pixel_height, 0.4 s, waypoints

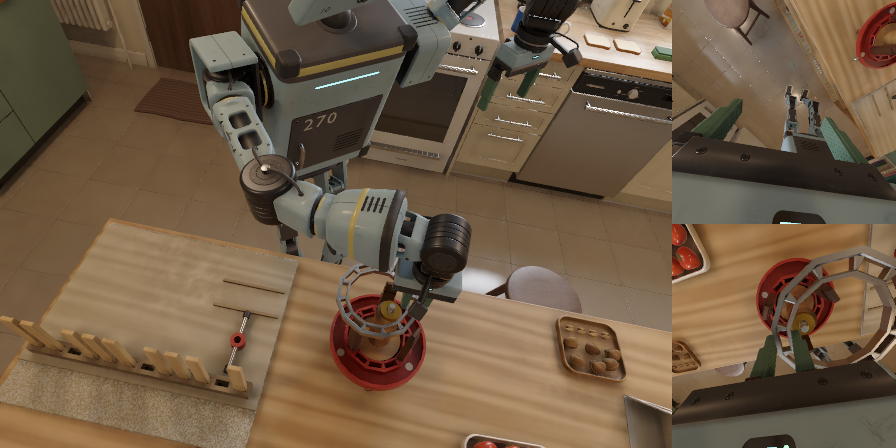R 214 699 354, 0 100 1, -98 0 19, 22. L 409 492 750, 0 100 0, -87 0 -50, 110. Base. Camera 986, 7 79 61, 100 -9 0

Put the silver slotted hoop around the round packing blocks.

R429305276499498500478 L503096495 B500500500
